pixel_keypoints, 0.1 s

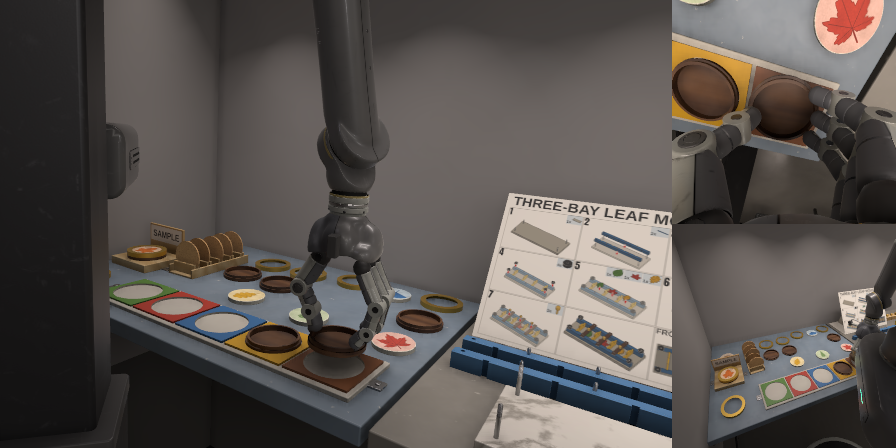R 5 154 733, -7 98 19, 94 13 -30, 59, tips 0 -39 176, 30 36 177, 0 43 178, -30 37 178. Base. Camera 358, 7 -98 -19

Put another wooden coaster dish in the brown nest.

R506548481480655478519668484t500508498i500498500m500492499r500498500 B500500500
